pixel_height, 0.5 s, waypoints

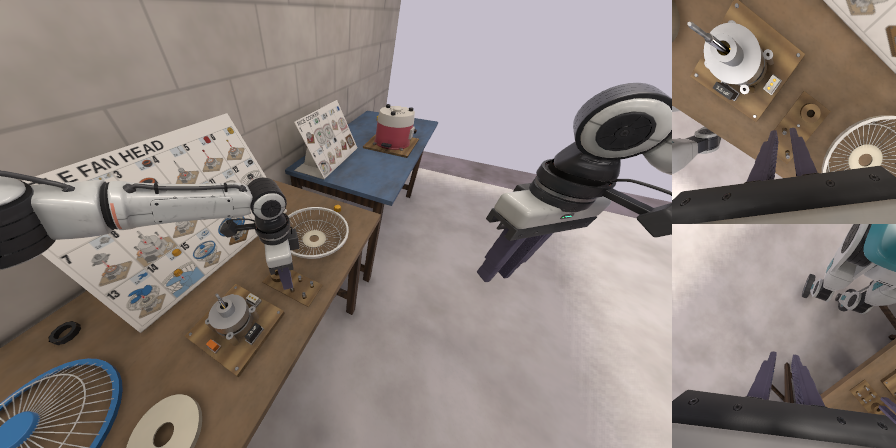R 288 338 238, 0 100 0, -98 0 -21, 28. L -128 502 328, 0 100 0, -29 0 96, 22. Base. Camera 567, 0 68 73, 100 0 0

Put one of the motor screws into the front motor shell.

R494270229 L288285032500500500500
